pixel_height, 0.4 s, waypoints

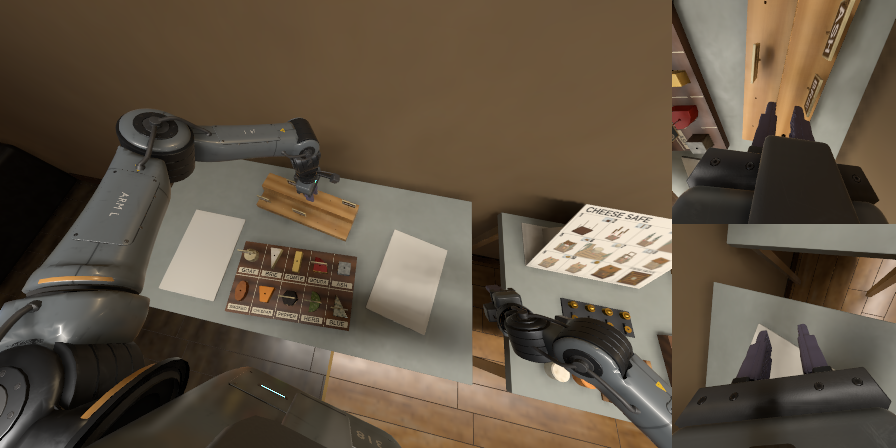R 439 650 37, 34 86 39, 21 34 -92, 36. L -89 728 398, 0 100 -1, 35 1 94, 22. Base. Head 22 69. Camera 864, 0 93 36, 100 0 0

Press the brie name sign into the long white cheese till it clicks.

R494296215 L310186121501500500500 B500500500
